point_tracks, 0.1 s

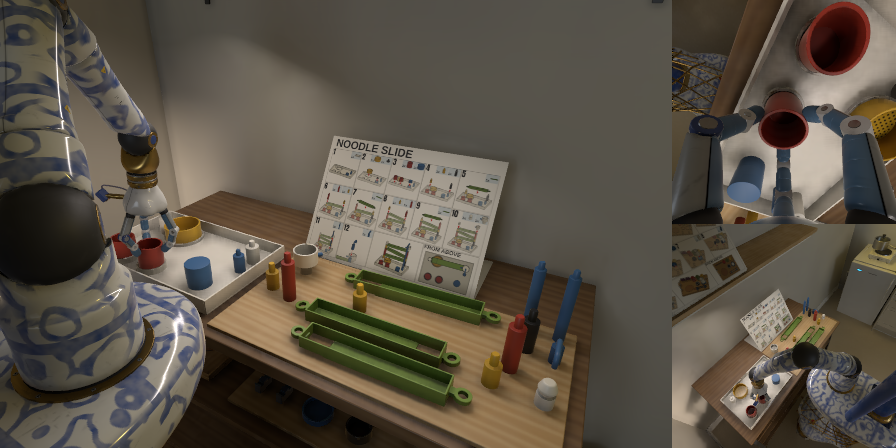R -424 48 998, -10 89 44, 50 -34 79, 50, tips 0 -33 146, 28 16 146, -29 16 146. Base. Camera 554, 0 -90 -44
0: (143.4, 195.6, 0.945)
1: (135.4, 249.9, 0.970)
2: (161.1, 238.3, 1.026)
3: (0.000, -0.033, 0.146)
4: (0.028, 0.016, 0.146)
5: (-0.029, 0.016, 0.146)
base: (0.000, 0.000, 0.000)

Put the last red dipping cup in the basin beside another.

0: (138.3, 197.6, 0.947)
1: (137.1, 251.1, 0.979)
2: (157.2, 241.1, 1.022)
3: (0.000, -0.019, 0.141)
4: (0.010, 0.006, 0.139)
5: (-0.010, 0.006, 0.139)
